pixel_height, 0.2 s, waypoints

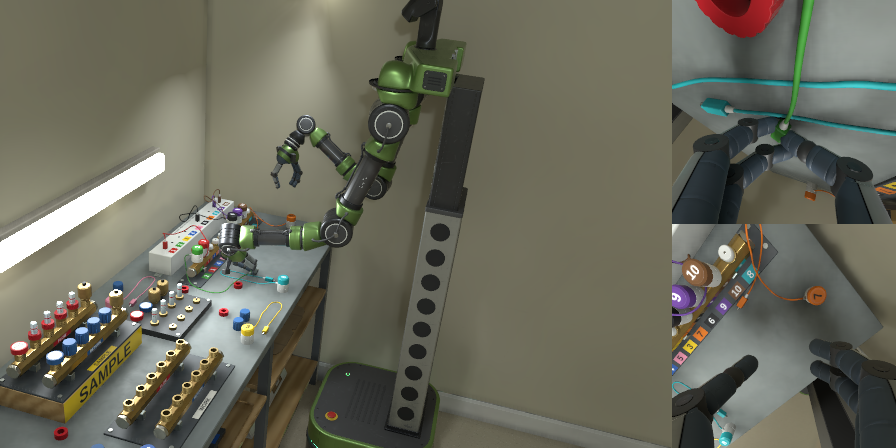R -101 899 2299, 0 100 0, 81 0 59, 49, tips 0 -34 145, 12 32 147, -12 33 147. L -183 1100 1963, 51 74 43, -81 25 53, 0, tips 0 6 142, 12 -14 147, -12 3 141. Base. Camera 1119, 4 41 91, 99 -10 0

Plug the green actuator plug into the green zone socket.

R285183219500500500501t500500500i500500499m500500500 L237249119487514532501t500486494i500525488m500505497 B500500500
